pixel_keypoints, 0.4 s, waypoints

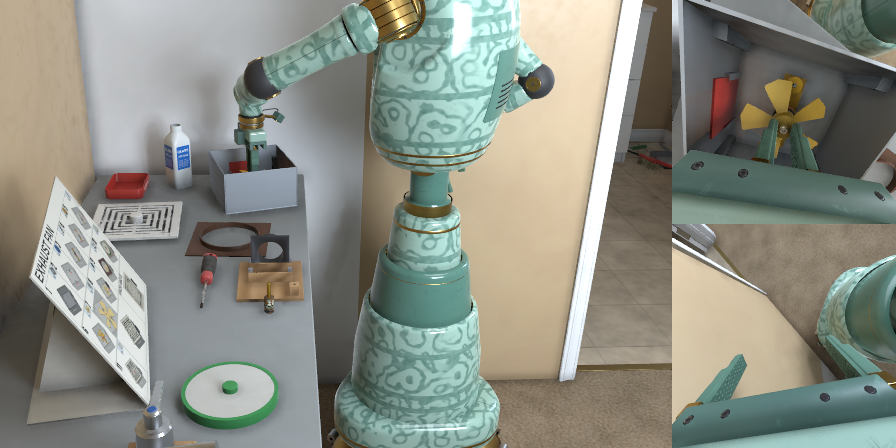R 346 -134 2206, 33 83 44, -42 55 -72, 110. L -226 -150 2059, -2 91 42, 39 39 -83, 19. Base. Camera 1579, 2 -91 -41

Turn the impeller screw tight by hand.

R606376500 L414355500420421501412415499 B500500500
